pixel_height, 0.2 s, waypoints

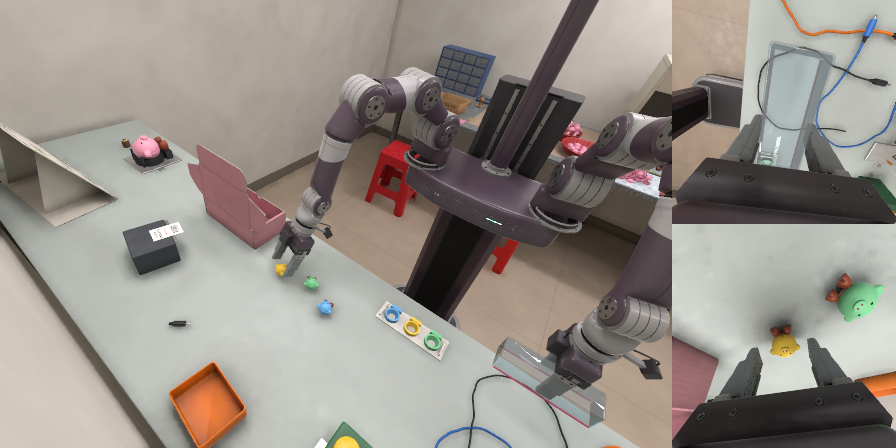R -74 698 603, -36 90 -24, 55 0 -84, 64. L 497 587 264, 0 100 0, -59 0 -80, 58. Base. Camera 739, 8 66 75, 99 -12 0

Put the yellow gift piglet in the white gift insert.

R280267026499501500500 L548376153500500500490 B500500500
